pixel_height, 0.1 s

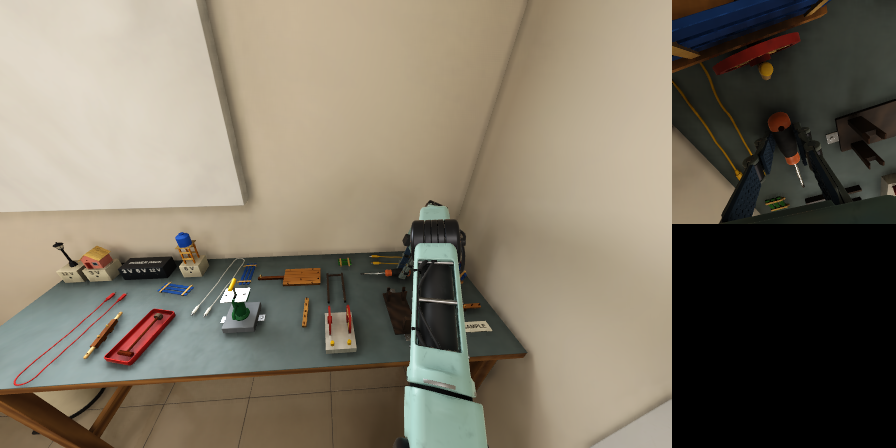R 270 632 687, -24 97 2, -3 1 -100, 32. Base. Camera 666, 0 51 86, 100 0 0

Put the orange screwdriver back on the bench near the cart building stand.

R401271027500500499516 B500500500
